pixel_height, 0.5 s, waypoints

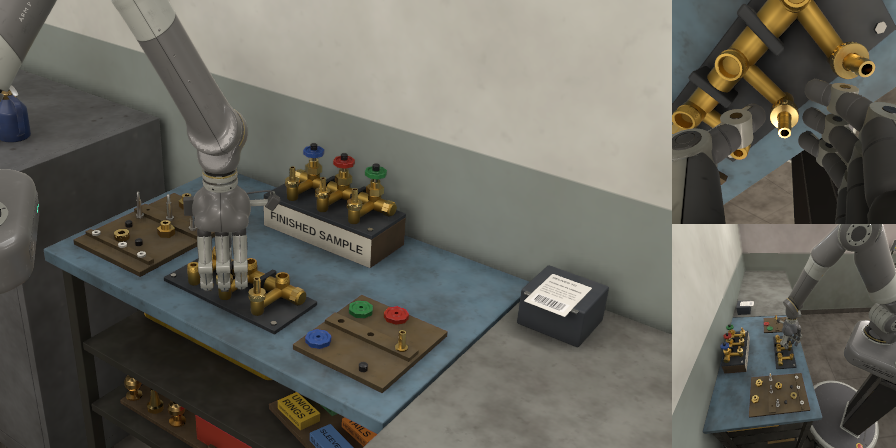R -184 852 1382, 0 100 0, 10 0 -99, 37, tips 0 -31 176, 30 28 178, 0 30 179, -30 28 178. Base. Camera 917, 1 48 88, 100 -2 0

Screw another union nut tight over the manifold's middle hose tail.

R223271065499377500500t500501500i500500500m500500499r500501500 B500500500
